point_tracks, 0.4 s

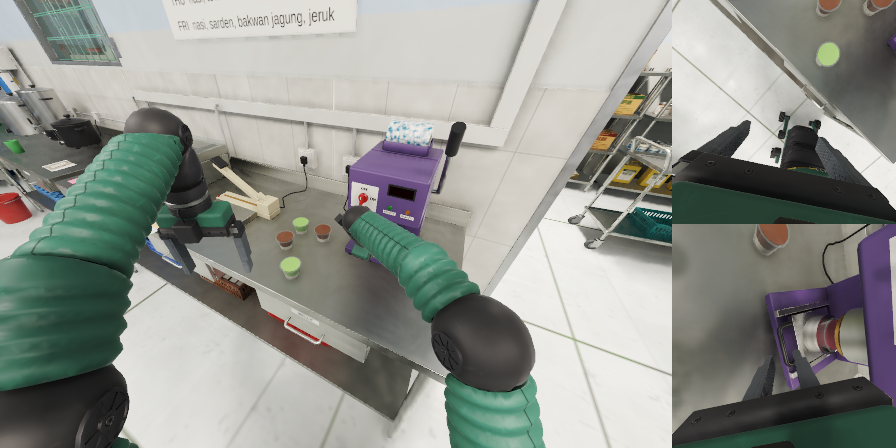R 119 86 741, 26 36 90, 38 -89 24, 32. L -245 87 468, 0 80 60, 100 -2 3, 110. Base. Head -2 37. Camera 627, 0 -80 -60
0: (365.9, 238.4, 0.633)
1: (368.3, 256.4, 0.734)
2: (373.6, 242.0, 0.747)
10: (196.5, 217.8, 0.396)
11: (249.1, 264.0, 0.470)
12: (186.1, 265.5, 0.466)
base: (0.000, 0.000, 0.000)
head: (-0.032, 0.639)

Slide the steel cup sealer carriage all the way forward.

0: (366.6, 239.4, 0.639)
1: (368.9, 257.1, 0.741)
2: (374.1, 242.8, 0.753)
10: (196.4, 217.9, 0.396)
11: (249.1, 264.0, 0.469)
12: (186.0, 265.5, 0.466)
